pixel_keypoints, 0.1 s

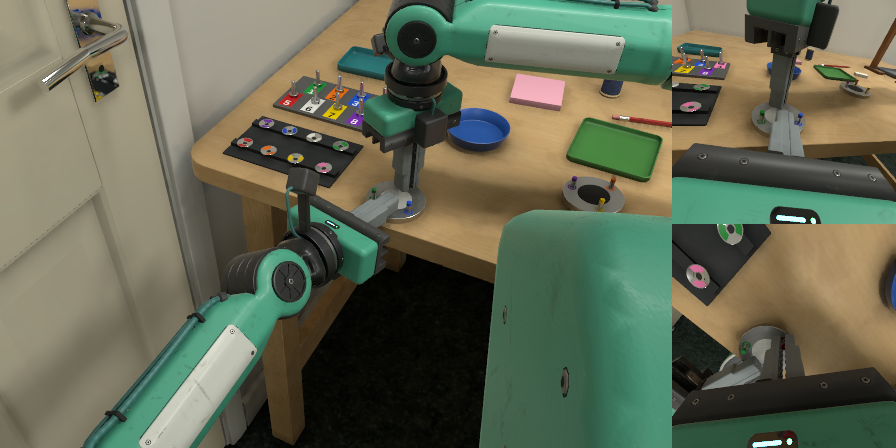R 90 -58 826, 0 74 67, 85 -35 39, 5. L 62 -24 792, 64 -41 65, 76 43 -48, 0. Camera 1339, 0 -74 -68

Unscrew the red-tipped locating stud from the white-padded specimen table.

R577308503557436502581426503 L485539509556485509540473512
